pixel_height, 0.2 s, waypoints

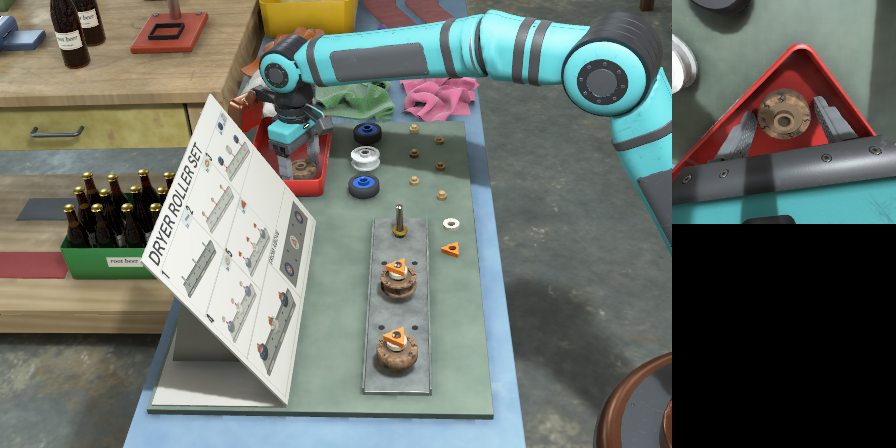R -124 851 1300, 0 100 0, -56 0 -83, 72. Camera 882, -4 60 80, 100 7 0

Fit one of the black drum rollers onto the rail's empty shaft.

R299160055500500500500
